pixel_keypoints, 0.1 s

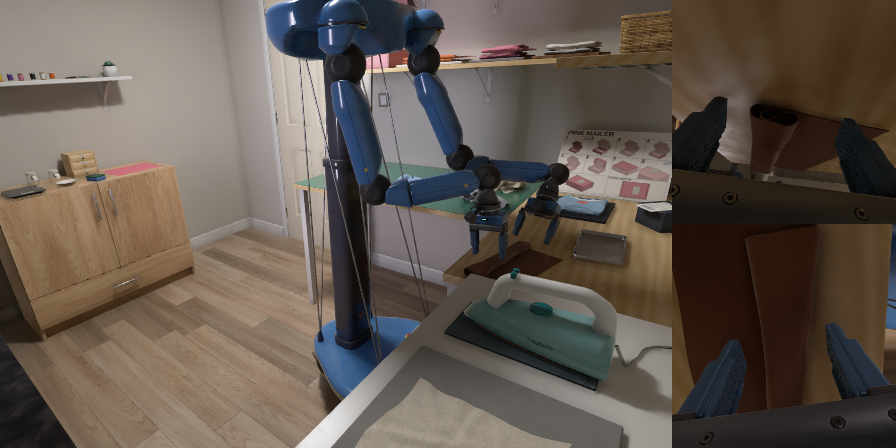R 455 82 1181, 13 95 29, -75 -9 65, 70. L 647 38 1315, -40 92 -4, 63 24 -73, 94. Base. Camera 1380, -6 -93 -36

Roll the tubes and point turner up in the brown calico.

R650482500666543500636536500 L705465496708522501677509495 B500500500
